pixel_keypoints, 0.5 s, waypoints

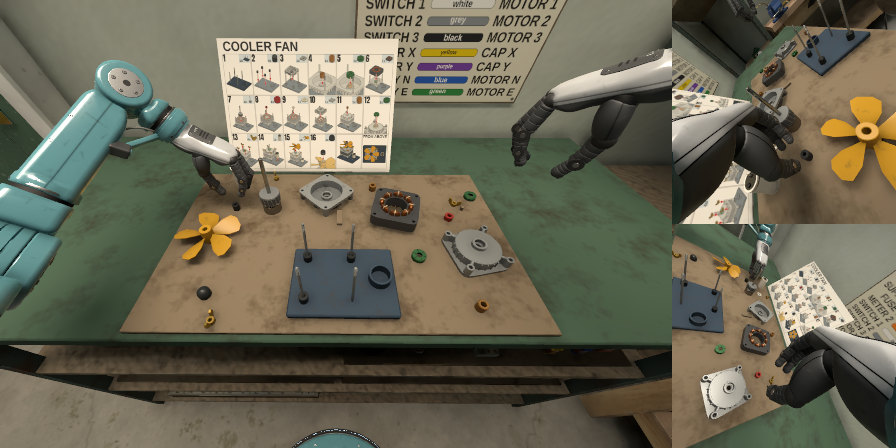R 288 -87 343, 0 67 74, -70 -53 48, 30, tips 15 24 124, 23 69 125, 6 69 125. L -224 -75 525, 2 67 74, -100 8 -5, 25, tips 15 -26 125, 24 -67 126, 6 -66 126. Base. Head 0 48. Camera 399, 0 -67 -74

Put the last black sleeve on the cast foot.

R775258500725418497682394503t500500500i500500500m500500500 L377396535386469529410466529t500500500i500500500m500500500 B500500500
